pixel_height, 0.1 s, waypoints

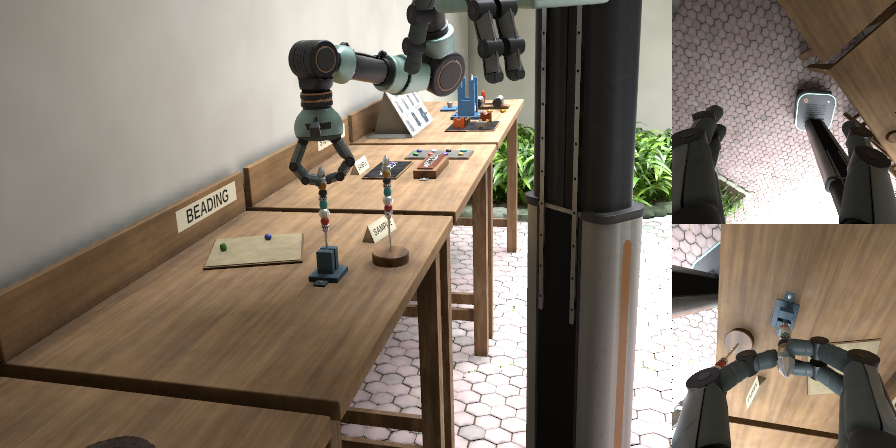R -46 314 1345, 0 100 0, -100 0 1, 7, tips 0 -13 129, 12 10 130, -12 11 129. L 109 53 704, 0 100 0, -44 0 90, 126, tips 0 75 145, 12 -74 147, -12 -74 147. Base. Camera 501, -2 28 96, 100 7 0

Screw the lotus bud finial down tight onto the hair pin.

R322184187500501501493t500513492i500491495m500492495 L453061448500500500500
